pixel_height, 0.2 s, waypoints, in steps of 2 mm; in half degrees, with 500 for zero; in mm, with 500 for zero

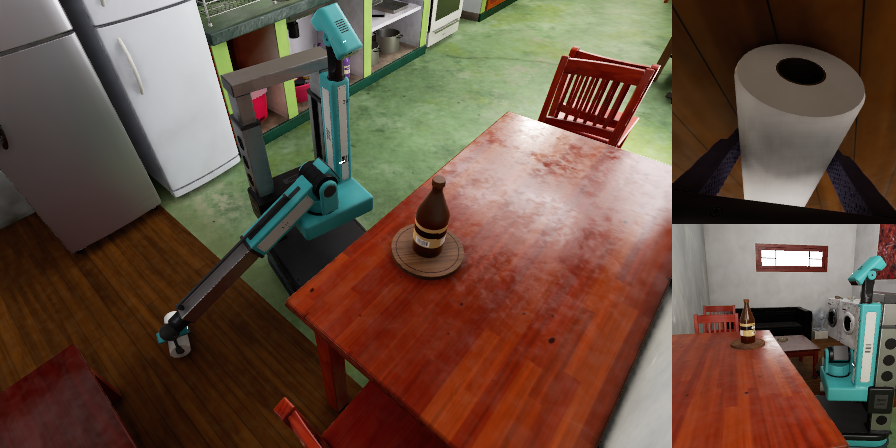R -855 1672 913, -28 86 42, -90 -9 -43, 90. Camera 1711, -4 72 70, 100 5 0

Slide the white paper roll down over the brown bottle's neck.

R176333023500500500499
